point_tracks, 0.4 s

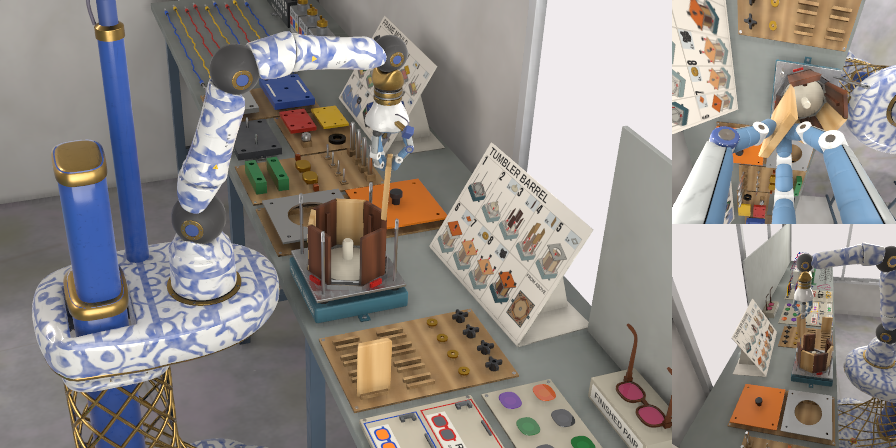R 106 -130 2134, -1 85 53, -100 -4 6, 7, tips 0 -18 147, 7 5 145, -7 4 145. Base. Camera 1349, 0 -85 -53
0: (386.3, 111.7, 2.070)
1: (390.8, 162.6, 2.133)
2: (378.2, 162.1, 2.135)
3: (0.000, -0.018, 0.147)
4: (0.007, 0.005, 0.145)
5: (-0.007, 0.004, 0.145)
base: (0.000, 0.000, 0.000)

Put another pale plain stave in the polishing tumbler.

0: (386.0, 115.7, 2.074)
1: (388.9, 166.2, 2.137)
2: (379.6, 165.9, 2.139)
3: (0.000, -0.002, 0.139)
4: (0.003, -0.006, 0.140)
5: (-0.005, -0.006, 0.141)
